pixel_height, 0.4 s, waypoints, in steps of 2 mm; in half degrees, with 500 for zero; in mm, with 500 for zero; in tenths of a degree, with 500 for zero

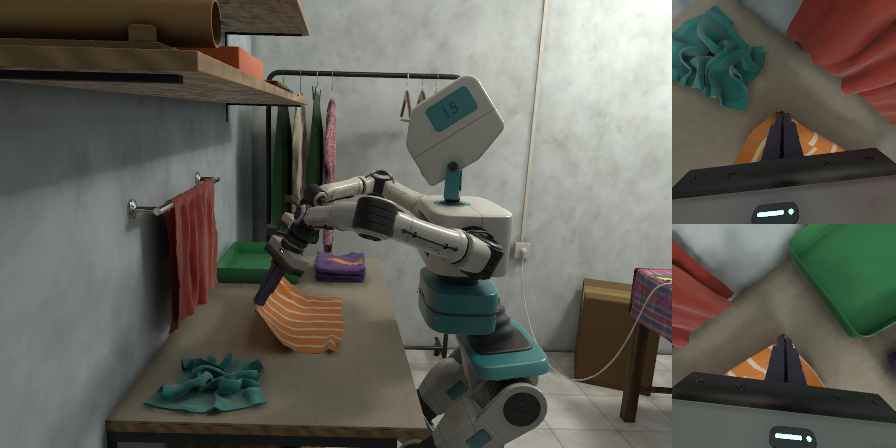R -189 493 1749, -49 87 1, 59 32 74, 2. L -191 492 1345, -49 87 -1, -58 -32 75, 2. Base. Camera 1349, 1 20 98, 100 -3 0

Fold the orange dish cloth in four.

R272260424500500501503 L253301425500500501498 B500500500
